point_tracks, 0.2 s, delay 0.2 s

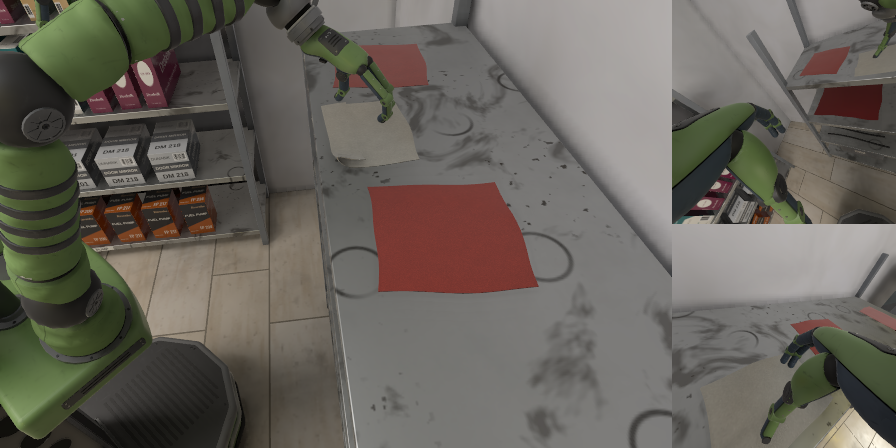R 44 -218 764, 27 50 82, 74 44 -51, 92, tips 15 -12 143, 23 94 144, 6 94 144. L -444 -346 738, 4 69 72, -62 58 -52, 118, tips 15 27 141, 23 -110 144, 6 -110 144. Camera 1765, -4 -69 -72
0: (342.6, 46.3, 0.665)
1: (336.5, 93.7, 0.793)
2: (383.9, 112.0, 0.736)
3: (0.015, -0.012, 0.143)
4: (0.023, 0.094, 0.144)
5: (0.006, 0.094, 0.144)
10: (44.9, -54.5, 0.651)
11: (42.8, 39.3, 0.702)
12: (116.8, 12.6, 0.774)
13: (0.015, 0.027, 0.141)
14: (0.023, -0.110, 0.144)
15: (0.006, -0.110, 0.144)

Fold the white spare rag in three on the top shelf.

0: (328.2, 47.4, 0.687)
1: (353.1, 90.0, 0.807)
2: (366.3, 119.7, 0.728)
3: (0.015, -0.013, 0.143)
4: (0.023, 0.095, 0.144)
10: (45.1, -54.5, 0.652)
11: (43.1, 39.3, 0.703)
12: (117.0, 12.5, 0.775)
